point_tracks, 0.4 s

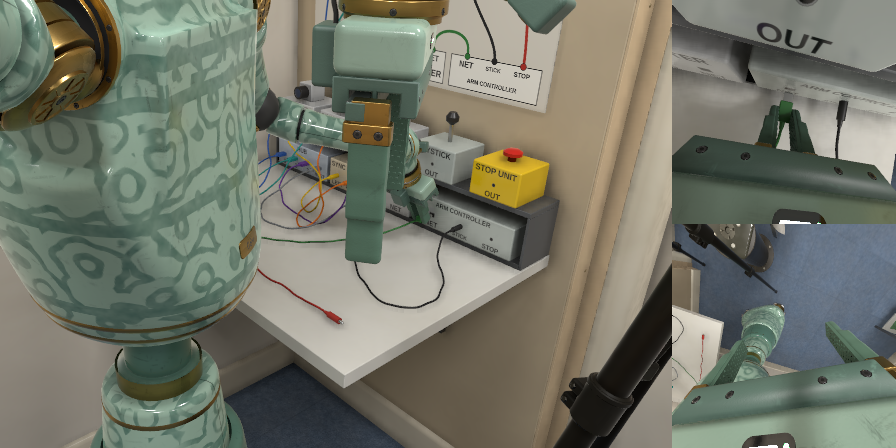R 29 -14 407, -4 90 42, -21 41 -89, 110. L 189 -19 1358, 33 65 68, 68 34 -65, 16. Base. Camera 611, 4 -90 -43
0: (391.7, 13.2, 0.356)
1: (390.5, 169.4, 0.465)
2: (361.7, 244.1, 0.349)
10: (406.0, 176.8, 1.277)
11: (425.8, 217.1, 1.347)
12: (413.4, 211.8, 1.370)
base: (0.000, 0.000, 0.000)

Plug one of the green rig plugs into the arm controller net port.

0: (391.8, 13.4, 0.356)
1: (390.6, 169.6, 0.465)
2: (361.8, 244.3, 0.349)
10: (410.1, 175.5, 1.284)
11: (426.9, 214.5, 1.360)
12: (419.9, 211.6, 1.373)
